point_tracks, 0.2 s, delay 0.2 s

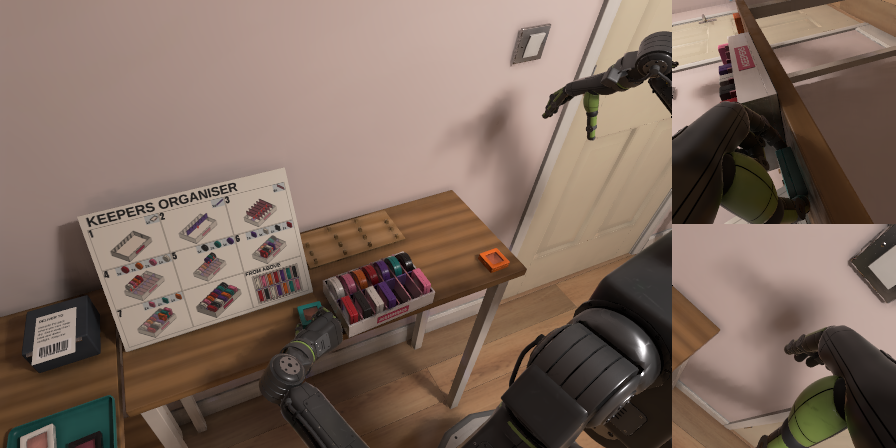R 543 -234 1031, 1 73 69, -54 -58 61, 96, tips 15 -12 123, 21 106 124, 4 106 125, -13 107 122, -28 104 102. L -45 219 972, -27 -19 94, -95 23 -23, 32, tips 15 -13 124, 15 -76 125, 6 -44 68, -10 -40 61, -21 -40 55. Base. Camera 1621, -1 -73 -69
0: (587.7, 73.5, 0.949)
1: (590.1, 134.1, 0.995)
2: (547.1, 112.3, 1.067)
3: (0.015, -0.012, 0.123)
4: (0.021, 0.106, 0.124)
5: (0.004, 0.106, 0.125)
6: (-0.013, 0.107, 0.122)
7: (-0.028, 0.104, 0.102)
10: (329.0, 347.7, 0.859)
11: (303.3, 326.0, 0.966)
12: (326.0, 319.4, 0.978)
13: (0.015, -0.013, 0.124)
14: (0.015, -0.076, 0.125)
15: (0.006, -0.044, 0.068)
16: (-0.010, -0.040, 0.061)
17: (-0.021, -0.040, 0.055)
base: (0.000, 0.000, 0.000)

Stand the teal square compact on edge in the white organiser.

0: (587.8, 73.5, 0.949)
1: (590.1, 134.1, 0.995)
2: (547.2, 112.3, 1.067)
10: (329.3, 346.4, 0.855)
11: (306.7, 323.8, 0.964)
12: (323.2, 319.0, 0.972)
13: (0.016, -0.029, 0.122)
14: (0.016, -0.061, 0.123)
15: (0.007, -0.044, 0.064)
16: (-0.010, -0.041, 0.057)
17: (-0.021, -0.040, 0.052)
